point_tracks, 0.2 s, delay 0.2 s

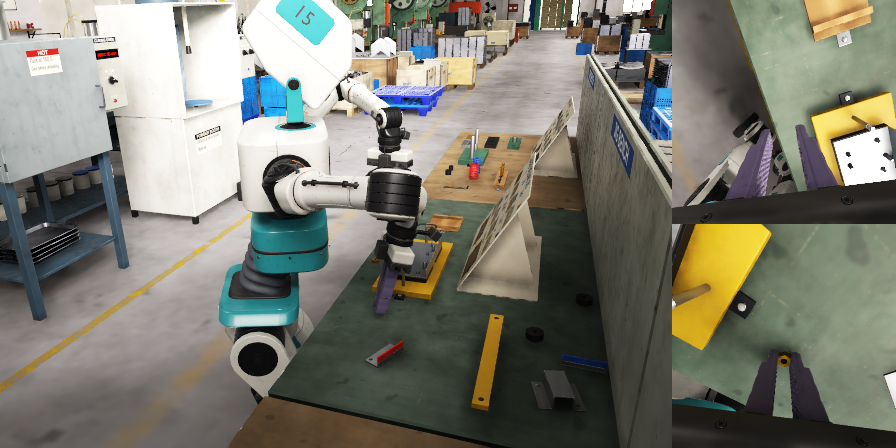R 104 192 1298, -22 92 32, 13 36 -93, 16. L 163 -62 1672, 4 93 36, 86 15 -48, 32. Base. Camera 668, -3 -93 -36
0: (392.2, 258.9, 1.260)
1: (377.5, 301.1, 1.315)
2: (380.7, 308.6, 1.282)
10: (388.6, 163.9, 1.628)
11: (396.5, 203.5, 1.659)
12: (380.9, 201.2, 1.684)
base: (0.000, 0.000, 0.000)

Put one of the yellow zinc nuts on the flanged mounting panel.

0: (390.0, 247.2, 1.263)
1: (376.0, 291.4, 1.310)
2: (378.0, 295.4, 1.292)
10: (388.7, 163.9, 1.628)
11: (396.6, 203.6, 1.659)
12: (380.9, 201.3, 1.684)
